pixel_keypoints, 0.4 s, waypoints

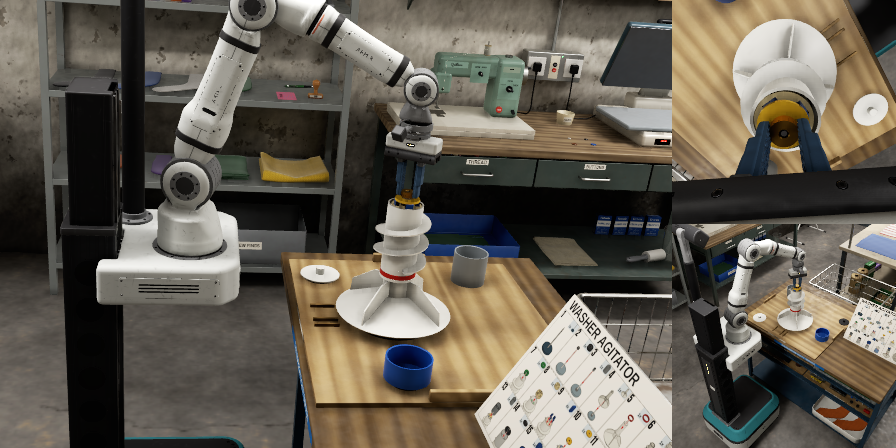R 154 -72 1795, -9 93 37, -91 -22 35, 25. Base. Camera 917, 9 -92 -37

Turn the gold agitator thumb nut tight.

R577368500574454495568444505 B500500500
